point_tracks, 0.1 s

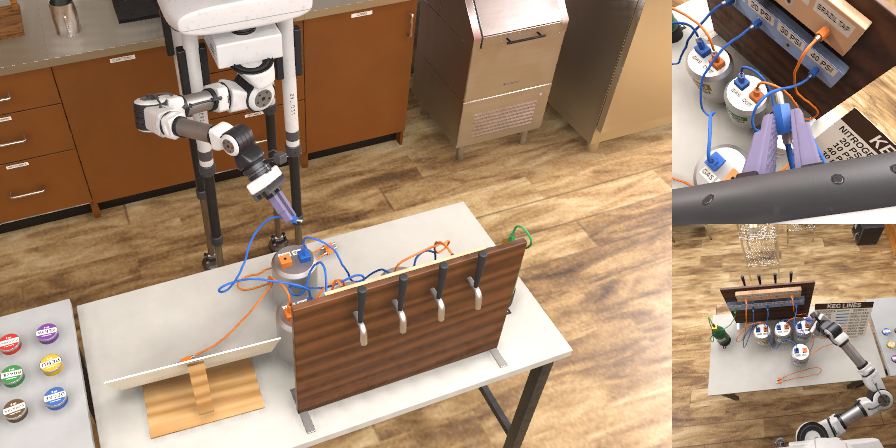R -118 -21 1808, 55 82 14, -30 36 -88, 15. Base. Camera 2450, 1 -71 -71
0: (260.5, 174.4, 1.791)
1: (290.2, 212.0, 1.824)
2: (285.1, 216.9, 1.792)
base: (0.000, 0.000, 0.000)

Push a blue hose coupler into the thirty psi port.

0: (287.2, 181.6, 1.785)
1: (316.3, 220.4, 1.803)
2: (312.1, 223.7, 1.787)
